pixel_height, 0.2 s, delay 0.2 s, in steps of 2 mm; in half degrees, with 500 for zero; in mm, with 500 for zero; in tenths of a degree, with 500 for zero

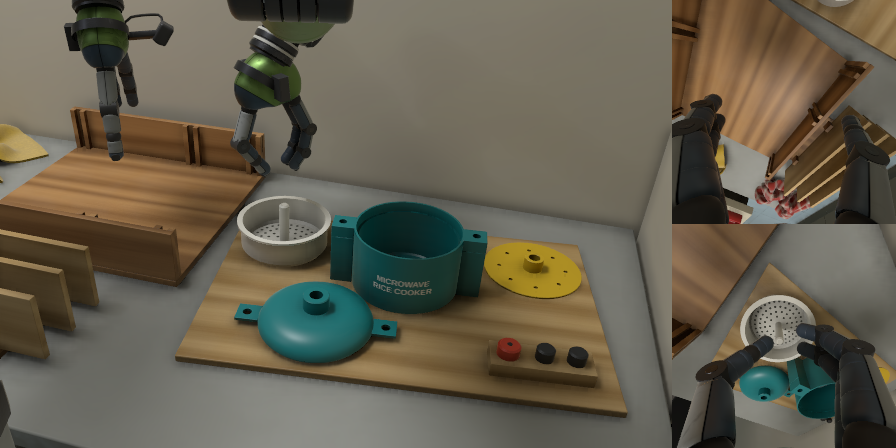R -71 412 835, 8 100 -1, 83 -7 56, 25, tips 0 -20 144, 12 22 145, -12 22 145. L -278 355 828, 2 100 8, 18 7 -98, 126, tips 0 75 145, 12 -74 147, -12 -74 147. Base. Camera 1340, 1 52 85, 100 -3 0

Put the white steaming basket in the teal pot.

R278167461502540497504t500496502i500501501m500501501 L119120493500500500500 B500500500
